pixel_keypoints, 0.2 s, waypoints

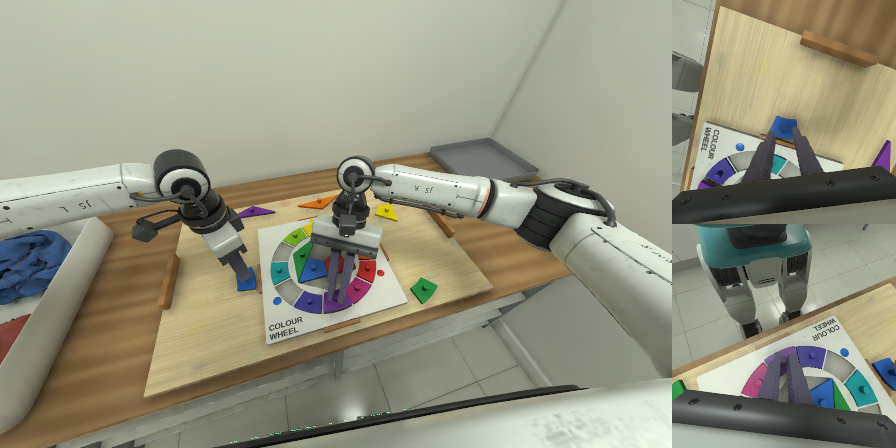R 1 152 482, -14 92 36, -95 -22 20, 12. L -219 105 514, 0 67 75, -68 -55 49, 32. Base. Camera 522, 0 -67 -74

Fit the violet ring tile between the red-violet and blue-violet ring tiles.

R508531502504606504496601500 L384518500 B500500500
